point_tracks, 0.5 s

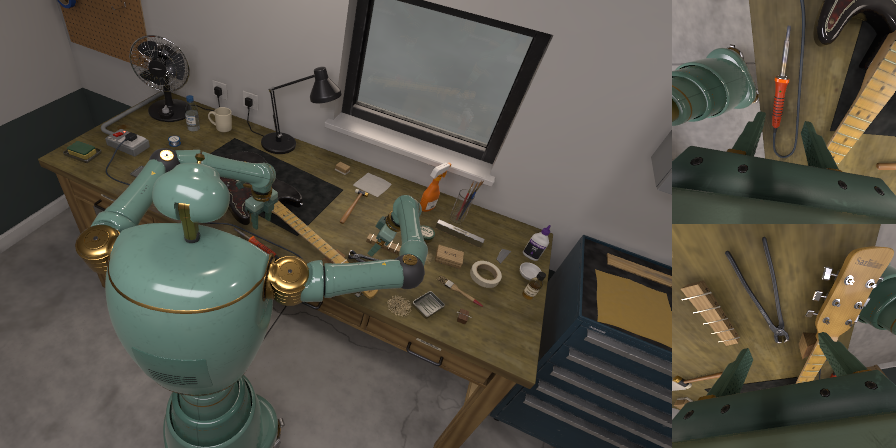R 143 70 1537, -41 57 71, -40 59 -70, 90. L -265 -9 1545, -12 71 69, 62 -49 61, 50. Base. Camera 1225, 12 -71 -69
0: (392.5, 223.5, 1.451)
1: (380.5, 233.3, 1.576)
2: (370.0, 252.6, 1.499)
10: (260.8, 195.0, 1.461)
11: (267.7, 215.7, 1.566)
12: (253.5, 225.3, 1.523)
base: (0.000, 0.000, 0.000)

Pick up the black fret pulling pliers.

0: (392.5, 223.5, 1.452)
1: (380.6, 233.3, 1.576)
2: (370.1, 252.6, 1.499)
10: (260.9, 195.0, 1.462)
11: (267.9, 215.8, 1.567)
12: (253.6, 225.3, 1.524)
base: (-0.015, -0.036, 0.071)
